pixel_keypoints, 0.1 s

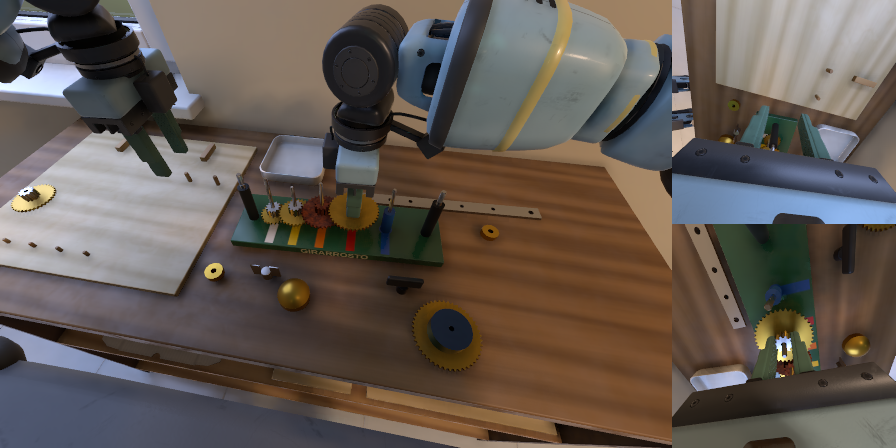R 28 -33 427, -1 61 79, -11 79 -61, 20. L -241 -98 395, 1 61 79, 12 -79 60, 42. Base. Head 9 52. Camera 1195, 0 -61 -79

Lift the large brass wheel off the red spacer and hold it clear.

R523369502518457493516478509 L280266500 B500500500 E499500
